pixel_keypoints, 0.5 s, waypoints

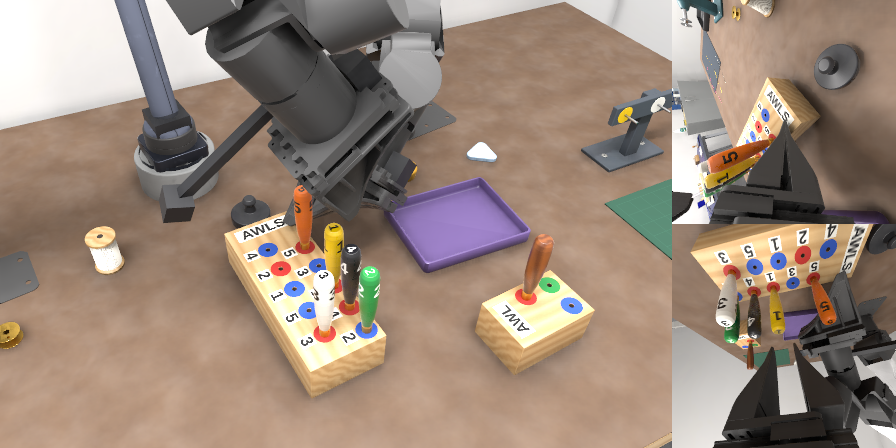R 3 -20 535, 49 39 78, -51 -60 62, 25. L -48 -10 666, -49 87 7, 39 15 91, 0. Camera 504, 0 -73 -69

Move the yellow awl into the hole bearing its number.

R425428559512539551489494548 L509342500460487500452483500
